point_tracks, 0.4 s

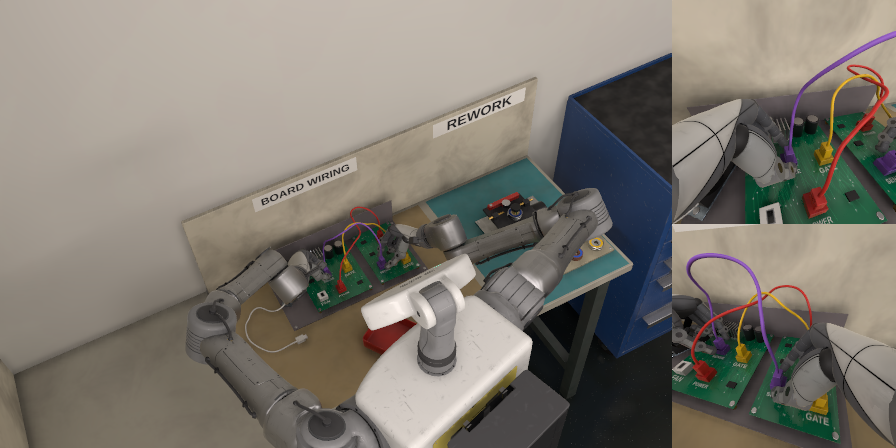R 134 95 2072, -46 74 50, -41 -67 61, 15, tips 15 28 134, 16 72 136, 7 48 80, -10 44 71. L -35 126 2069, 58 29 77, 45 67 -59, 15, tips 15 -29 134, 16 -73 135, 7 -47 80, -11 -44 75. Base. Camera 1690, -10 -65 -76
0: (405.5, 225.6, 2.012)
1: (386.4, 262.1, 2.062)
2: (380.6, 253.2, 2.083)
3: (0.015, 0.028, 0.134)
4: (0.016, 0.072, 0.136)
5: (0.007, 0.048, 0.080)
6: (-0.010, 0.044, 0.071)
10: (295.5, 257.9, 1.977)
11: (325.2, 273.4, 2.058)
12: (319.5, 264.5, 2.079)
13: (0.015, -0.029, 0.134)
14: (0.016, -0.073, 0.135)
15: (0.007, -0.047, 0.080)
16: (-0.011, -0.044, 0.075)
base: (0.000, 0.000, 0.000)

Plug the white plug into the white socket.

0: (405.4, 225.9, 2.013)
1: (386.2, 262.3, 2.062)
2: (380.6, 253.3, 2.084)
5: (0.006, 0.047, 0.079)
6: (-0.011, 0.044, 0.072)
10: (294.8, 258.3, 1.978)
11: (325.0, 273.7, 2.058)
12: (319.4, 264.8, 2.079)
16: (-0.010, -0.044, 0.071)
